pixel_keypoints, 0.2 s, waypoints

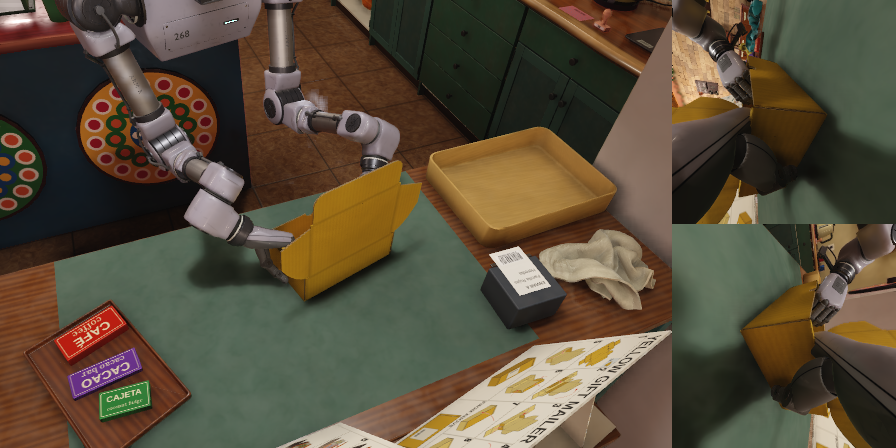R -103 112 1087, 35 91 23, 80 -42 43, 7, tips 19 40 123, 22 63 124, 5 63 125, -12 63 122, -31 63 109. L 82 17 1195, 35 91 21, 79 -41 46, 7, tips 18 -36 124, 21 -58 124, 5 -58 126, -12 -58 122, -30 -58 109. Base. Camera 888, 5 -69 -72

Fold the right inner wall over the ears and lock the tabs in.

R424475449441557463455545464t500496500i500505500m500505500r500505500l499505500 L525409467542481474531488469t500504500i500496500m500495499r500496500l499495500 B500500500
